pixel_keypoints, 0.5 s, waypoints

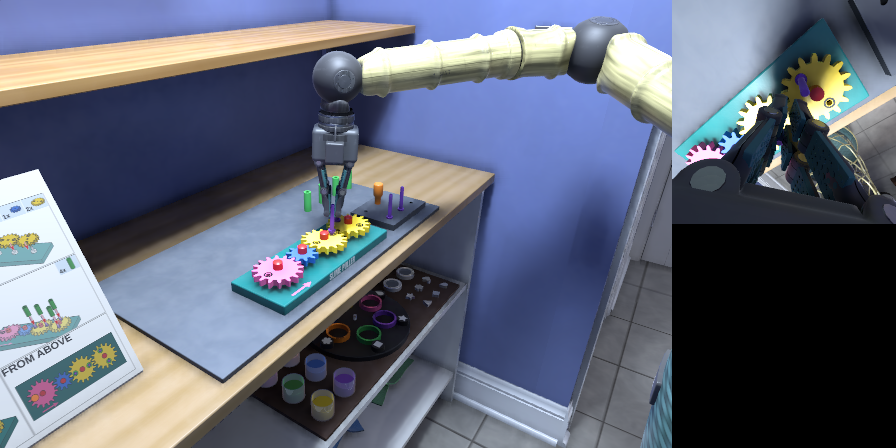R -6 -38 930, -4 91 41, 100 5 -1, 7. Base. Camera 491, 0 -89 -45

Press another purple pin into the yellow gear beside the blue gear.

R497389507490480508501480508 B500500500
